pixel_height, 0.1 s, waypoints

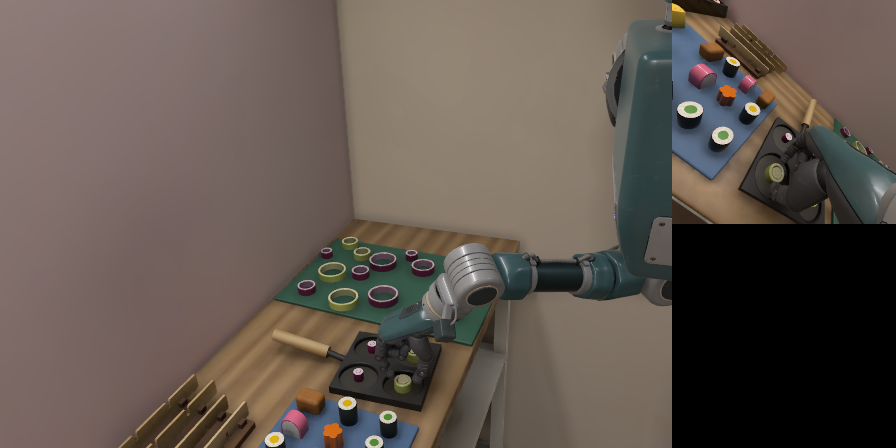R 53 624 715, -1 100 2, -92 -1 38, 17, tips 15 25 124, 15 70 125, 6 44 73, -9 41 65, -21 39 59. Base. Camera 660, -4 43 90, 100 9 0

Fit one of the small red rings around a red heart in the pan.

R400349060501499501502t500498500i500500500m500500501r500500500l500500500 B500499500
